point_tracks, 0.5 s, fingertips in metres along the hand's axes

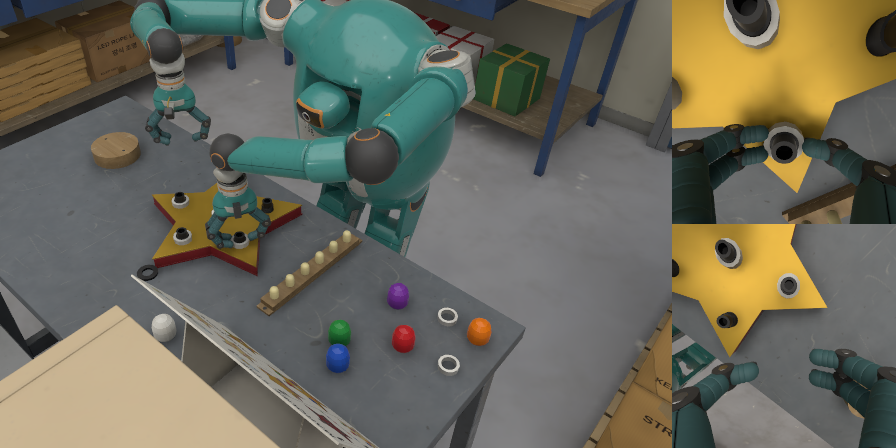R -359 -193 1432, -1 76 65, -99 6 -9, 48, tips 0 -33 129, 12 32 131, -12 32 131. L -208 38 1335, -1 75 66, 96 -17 20, 32, tips 0 26 129, 12 -23 131, -12 -23 131. Base. Camera 948, 1 -75 -66
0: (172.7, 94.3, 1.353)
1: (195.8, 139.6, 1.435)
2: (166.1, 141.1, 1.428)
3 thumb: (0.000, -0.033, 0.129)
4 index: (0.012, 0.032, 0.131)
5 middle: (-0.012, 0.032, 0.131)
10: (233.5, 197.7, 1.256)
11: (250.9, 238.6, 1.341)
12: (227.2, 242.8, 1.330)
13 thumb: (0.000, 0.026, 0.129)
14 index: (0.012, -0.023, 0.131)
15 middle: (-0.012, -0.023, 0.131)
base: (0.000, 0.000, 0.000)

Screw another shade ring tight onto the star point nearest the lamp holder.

0: (172.8, 94.2, 1.353)
1: (196.0, 139.6, 1.434)
2: (166.1, 141.1, 1.428)
4 index: (0.012, 0.032, 0.130)
5 middle: (-0.012, 0.032, 0.130)
10: (233.5, 197.8, 1.256)
11: (252.2, 243.4, 1.329)
12: (226.1, 237.9, 1.341)
13 thumb: (0.000, 0.032, 0.130)
14 index: (0.012, -0.028, 0.131)
15 middle: (-0.012, -0.028, 0.131)
